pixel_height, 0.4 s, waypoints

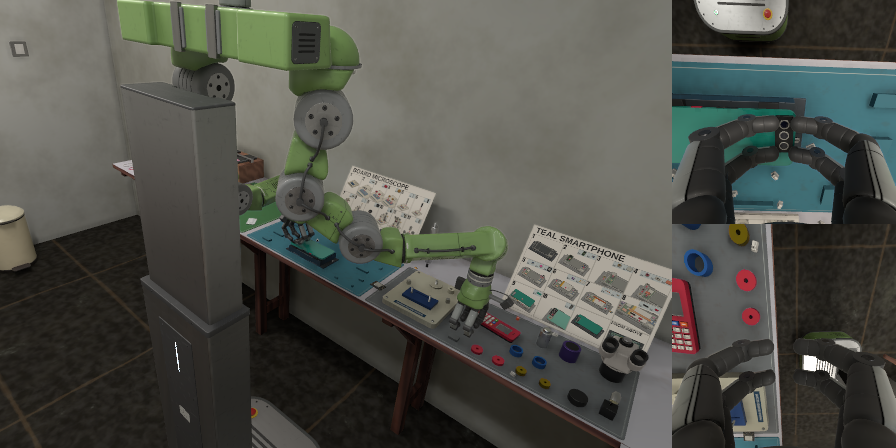R 391 704 852, 0 100 1, -64 0 -77, 18, tips 19 -17 131, 18 17 131, -18 17 130, -18 -17 131. L -92 773 1382, 0 100 0, -77 0 64, 10, tips 18 14 129, 18 -13 129, -18 -13 129, -18 13 129. Base. Camera 807, 3 45 89, 100 -7 0

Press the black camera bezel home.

R465327103500500500501t500500500i500500500m500500500r500500501 L295245015500500500490t500498499i500505498m500505498r500495498 B500500500
